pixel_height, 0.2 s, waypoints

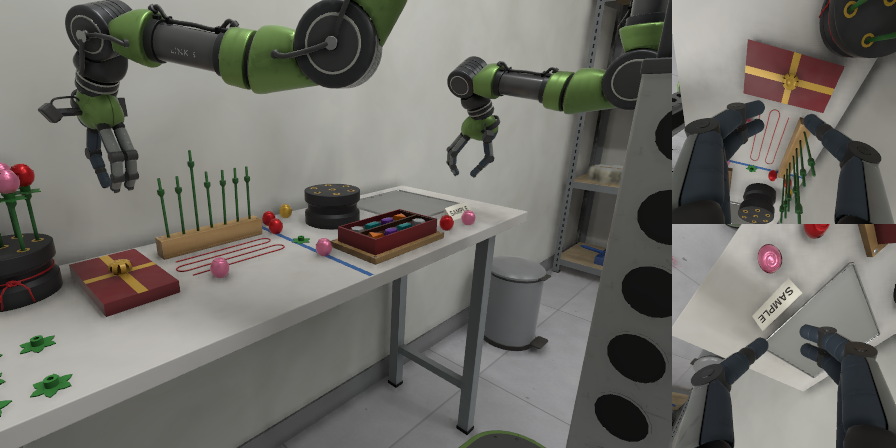R 338 207 1087, -19 97 18, -98 -18 -8, 35, tips 0 -26 145, 12 25 147, -12 26 146. L -377 144 691, 4 100 -3, -79 5 61, 43, tips 0 31 145, 12 -29 146, -12 -29 147. Base. Camera 334, 0 31 95, 100 1 0

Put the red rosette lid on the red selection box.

R464169127500500500499t500501500i500500500m500500500 L109205146500497501499t500500500i500500500m500500500 B500500500
